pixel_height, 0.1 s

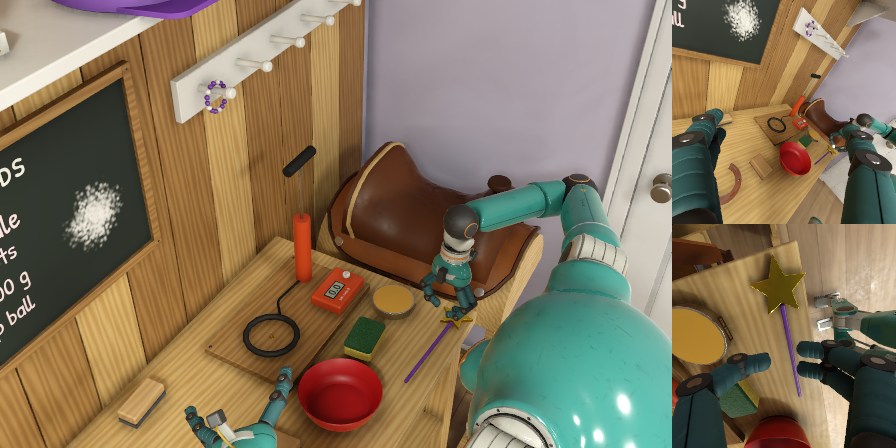R 236 1217 1214, -7 99 -8, 74 0 -67, 25, tips 0 -21 129, 12 20 131, -12 20 131. L -140 903 723, -16 21 96, 89 -38 24, 126, tips 0 75 145, 12 -74 147, -12 -74 147. Camera 1290, 0 63 78, 100 0 0

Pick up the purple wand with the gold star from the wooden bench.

R443315059507490495501t500500500i500500499m500500499 L239397387
